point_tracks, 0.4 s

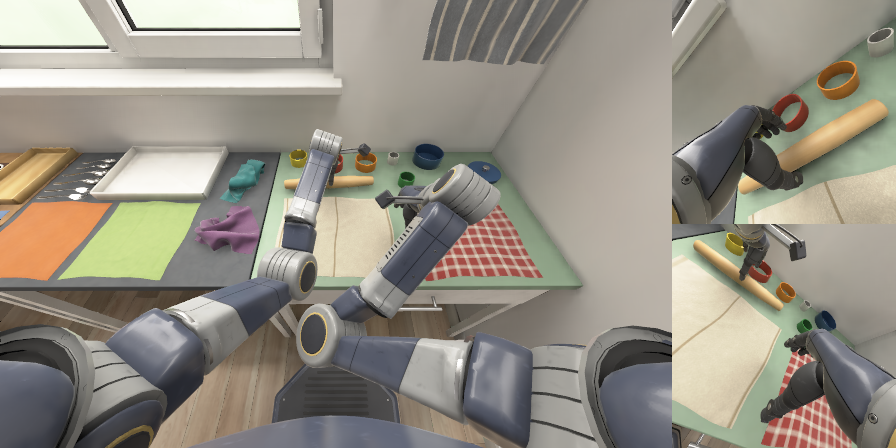R 166 -6 553, 0 61 80, 0 -80 61, 96, tips 15 -12 123, 21 106 124, 4 106 125, -13 107 122, -28 104 102. L -20 -177 768, -1 50 87, 7 86 -50, 72, tips 15 -3 124, 21 -90 126, 4 -90 125, -12 -91 121, -28 -93 108. Base. Head 0 53. Camera 1379, 0 -60 -80
0: (416.2, 184.6, 0.458)
1: (406.7, 240.4, 0.518)
2: (398.2, 203.2, 0.589)
3: (0.015, -0.012, 0.123)
4: (0.021, 0.106, 0.124)
5: (0.004, 0.106, 0.125)
6: (-0.013, 0.107, 0.122)
7: (-0.028, 0.104, 0.102)
10: (328.9, 142.9, 0.664)
11: (330.1, 181.6, 0.745)
12: (328.6, 161.5, 0.791)
13: (0.015, -0.003, 0.124)
14: (0.021, -0.090, 0.126)
15: (0.004, -0.090, 0.125)
16: (-0.012, -0.091, 0.121)
17: (-0.028, -0.093, 0.108)
base: (0.000, 0.000, 0.000)
head: (0.002, 0.919)

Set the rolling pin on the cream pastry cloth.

0: (416.2, 184.5, 0.458)
1: (406.7, 240.4, 0.518)
2: (398.2, 203.2, 0.589)
10: (329.0, 146.5, 0.674)
11: (330.2, 184.3, 0.755)
12: (328.7, 164.3, 0.801)
13: (0.015, -0.004, 0.125)
17: (-0.027, -0.093, 0.108)
